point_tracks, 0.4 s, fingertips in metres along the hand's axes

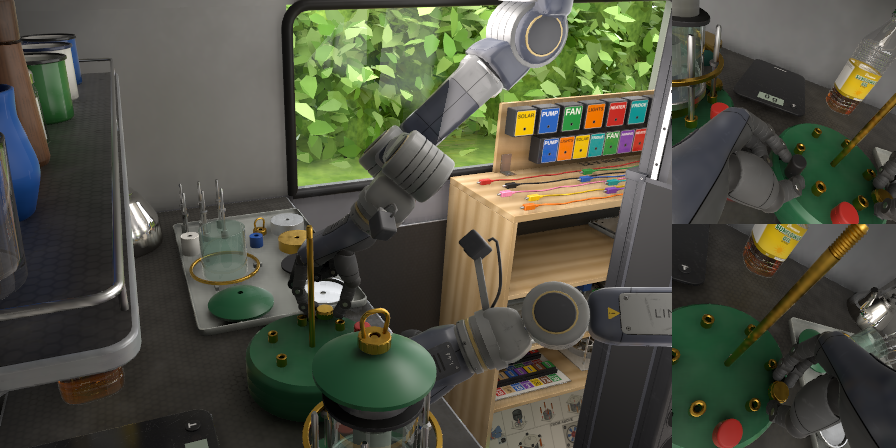R -14 115 817, 0 91 40, -98 -9 19, 22, tips 16 29 124, 24 66 125, 6 67 125, -10 43 56, -22 42 51. L 24 171 712, -59 27 76, 71 -27 65, 9, tips 20 -29 124, 18 -61 124, 6 -44 73, -10 -40 64, -21 -39 58. Base. Camera 503, 0 -92 -40
0: (324.2, 227.1, 0.769)
1: (339.9, 308.3, 0.813)
2: (310.0, 304.8, 0.822)
3 thumb: (0.016, 0.029, 0.124)
4 index: (0.024, 0.066, 0.125)
5 middle: (0.006, 0.067, 0.125)
6 ring: (-0.010, 0.043, 0.056)
7 little: (-0.022, 0.042, 0.051)
10: (424.8, 355.3, 0.620)
11: (362.7, 360.6, 0.721)
12: (346.3, 370.8, 0.702)
13 thumb: (0.020, -0.029, 0.124)
14 index: (0.018, -0.061, 0.124)
15 middle: (0.006, -0.044, 0.073)
16 ring: (-0.010, -0.040, 0.064)
17 little: (-0.021, -0.039, 0.058)
base: (0.000, 0.000, 0.000)

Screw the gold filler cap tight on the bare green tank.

0: (322.6, 227.3, 0.771)
1: (336.4, 301.8, 0.830)
2: (311.0, 311.3, 0.808)
7 little: (-0.021, 0.041, 0.051)
10: (422.7, 362.4, 0.625)
11: (364.0, 367.7, 0.727)
12: (344.7, 380.1, 0.706)
13 thumb: (0.015, -0.027, 0.125)
14 index: (0.016, -0.067, 0.125)
16 ring: (-0.010, -0.041, 0.064)
17 little: (-0.021, -0.039, 0.057)
